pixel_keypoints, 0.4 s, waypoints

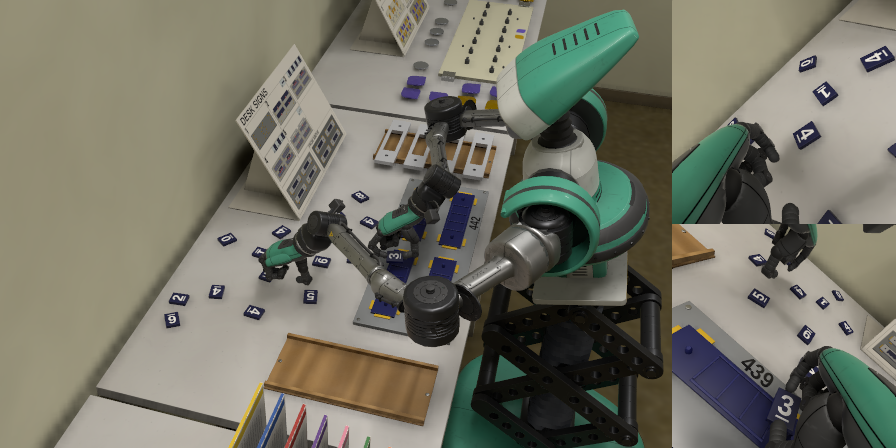R 133 79 1846, 6 84 54, -99 -2 13, 20, tips 17 22 107, 17 70 108, 6 45 63, -10 42 56, -22 42 51. L -109 124 1790, 0 80 61, 93 23 -30, 30, tips 15 -16 107, 16 -78 107, 6 -44 74, -10 -41 66, -22 -39 59. Base. Camera 2023, 0 -79 -62

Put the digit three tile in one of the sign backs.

R558512487564579487552578487t500507498i501491497m500500501r500500500l500500500 L417555480429623481411616481t501500500i500501501m500499500r500500500l500500500 B500500500
